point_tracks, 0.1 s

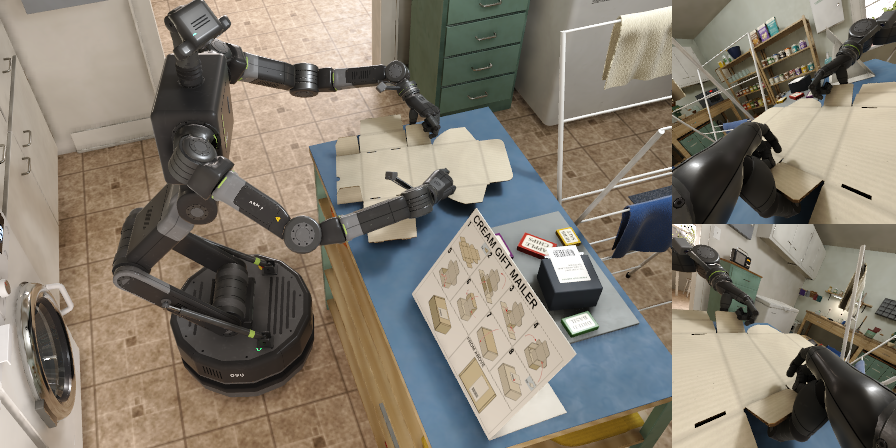R 277 -96 1939, 7 24 97, 66 -74 13, 25, tips 16 19 106, 16 75 108, 6 43 74, -10 40 66, -21 39 60. L 272 -261 2097, 9 94 32, -69 -17 70, 25, tips 17 -19 106, 16 -75 108, 6 -43 74, -10 -40 66, -21 -39 60. Base. Camera 1412, -4 -68 -73
0: (435.3, 176.5, 1.823)
1: (427.4, 195.2, 1.936)
2: (437.4, 183.7, 1.942)
3: (0.016, 0.019, 0.106)
4: (0.016, 0.075, 0.108)
5: (0.006, 0.043, 0.074)
6: (-0.010, 0.040, 0.066)
7: (-0.021, 0.039, 0.060)
10: (421.2, 99.0, 2.059)
11: (417.6, 137.5, 2.113)
12: (429.0, 138.7, 2.081)
13: (0.017, -0.019, 0.106)
14: (0.016, -0.075, 0.108)
15: (0.006, -0.043, 0.074)
16: (-0.010, -0.040, 0.066)
17: (-0.021, -0.039, 0.060)
base: (0.000, 0.000, 0.000)

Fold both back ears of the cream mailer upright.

0: (435.1, 176.2, 1.824)
1: (427.3, 194.8, 1.937)
2: (437.2, 183.5, 1.943)
3: (0.017, 0.019, 0.106)
5: (0.006, 0.044, 0.074)
6: (-0.010, 0.040, 0.067)
7: (-0.021, 0.039, 0.059)
10: (421.2, 99.2, 2.058)
11: (417.7, 137.7, 2.111)
12: (429.0, 138.9, 2.080)
13: (0.018, -0.020, 0.106)
14: (0.016, -0.074, 0.107)
16: (-0.010, -0.040, 0.067)
base: (0.000, 0.000, -0.001)
